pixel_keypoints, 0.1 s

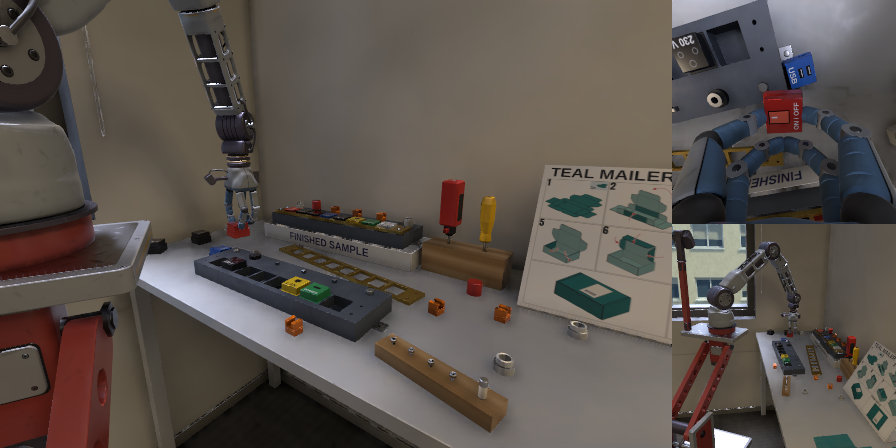R -253 -6 896, 1 97 25, -65 -19 74, 32, tips 18 -24 145, 18 24 146, -18 4 141, -18 -5 141. Camera 324, -1 -97 -25

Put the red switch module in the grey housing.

R399431478408499490397497467t501543474i500442454m500458459r500543460
